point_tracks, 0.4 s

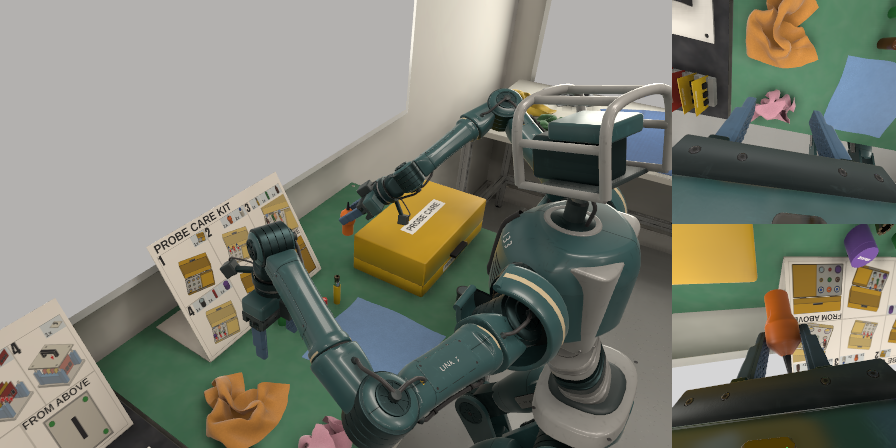R 30 -23 1409, -70 43 58, -32 54 -78, 38. L -105 203 962, -1 83 56, 59 -44 68, 69. Base. Camera 1753, 0 -83 -56
0: (380.5, 193.1, 1.340)
1: (349.6, 208.3, 1.432)
2: (342.9, 220.1, 1.386)
10: (272.9, 285.6, 0.895)
11: (292.3, 322.7, 0.992)
12: (259.1, 352.2, 0.931)
base: (0.000, 0.000, 0.000)

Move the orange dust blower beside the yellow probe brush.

0: (384.9, 214.3, 1.282)
1: (357.8, 225.5, 1.386)
2: (346.8, 236.3, 1.347)
